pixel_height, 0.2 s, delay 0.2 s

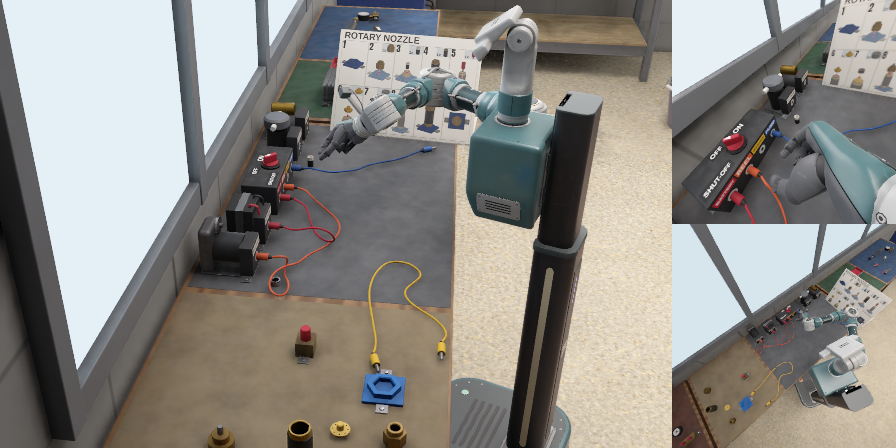R -31 991 2000, -67 72 -16, -6 16 99, 16, tips 15 25 124, 15 69 125, 7 44 74, -10 40 66, -21 39 59. Base. Camera 1128, 0 52 86, 100 0 0

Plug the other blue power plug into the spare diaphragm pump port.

R339148127502438496501t500500500i500500500m500500500r500500499l500500500 B500500500
